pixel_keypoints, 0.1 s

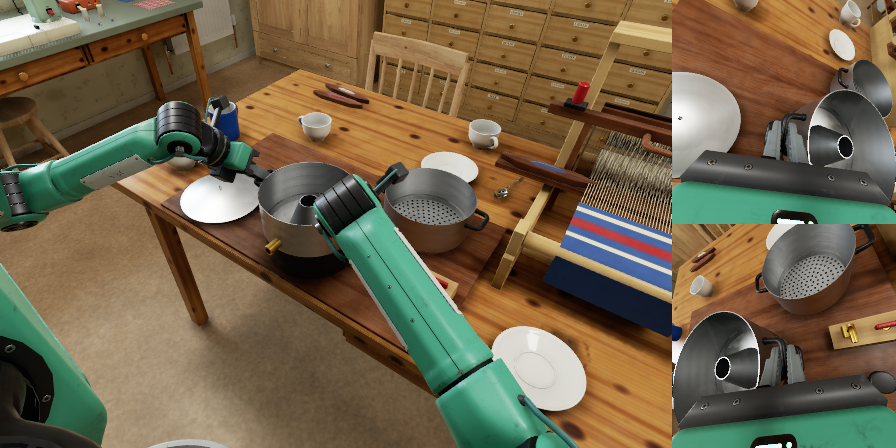R 49 -1 760, 16 10 98, 79 59 -18, 10. L -154 -100 863, 53 29 80, 79 15 -59, 10. Base. Camera 661, 0 -73 -68

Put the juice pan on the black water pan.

R518487503517490503535508501 L383392502433430498420428505 B500500500
